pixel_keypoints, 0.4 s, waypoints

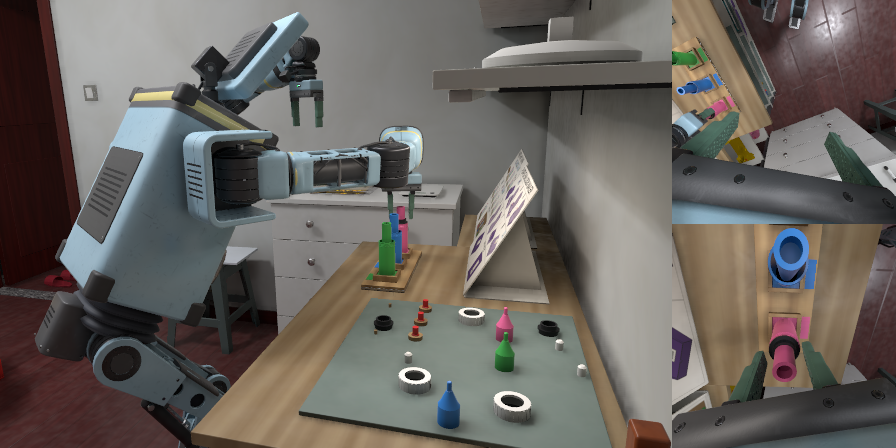R 188 -27 1493, 3 97 24, -100 2 3, 46. L -85 -302 1532, 3 97 24, -60 -17 78, 110. Base. Camera 476, -3 -97 -24

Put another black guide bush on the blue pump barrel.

R572406457584469458560470459 L469286500 B500500500
